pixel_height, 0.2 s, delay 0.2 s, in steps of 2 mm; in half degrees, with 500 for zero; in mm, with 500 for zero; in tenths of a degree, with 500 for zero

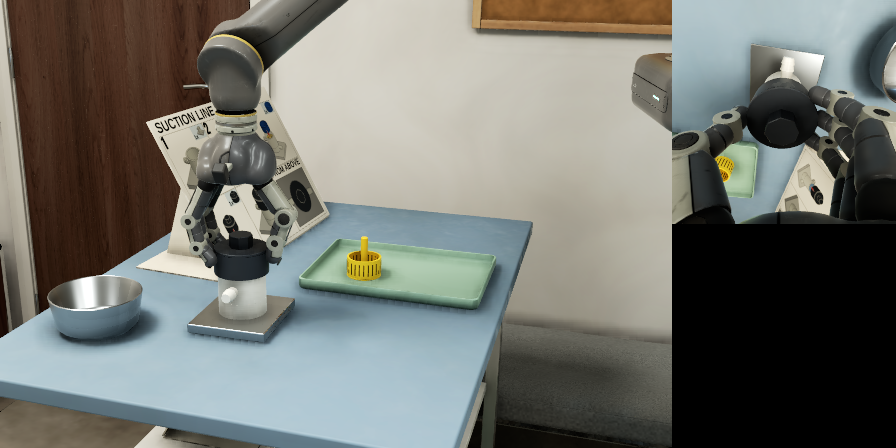R -140 427 1215, 0 100 0, -98 0 19, 75, tips 0 -52 176, 30 35 178, 0 46 178, -30 36 178. Base. Camera 1394, 0 31 95, 100 -1 0

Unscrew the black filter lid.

R239247484500399499485t500527495i500486497m500484498r500485497 B500500500
